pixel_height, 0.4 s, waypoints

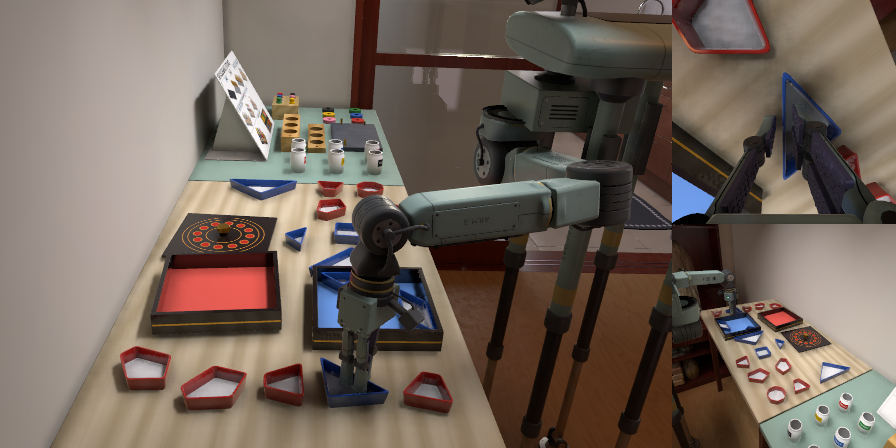R 61 592 719, -6 99 -8, -59 -10 -80, 18. Base. Camera 621, 2 43 90, 100 -4 0

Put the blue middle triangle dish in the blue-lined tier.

R358375024500500500482 B500500500
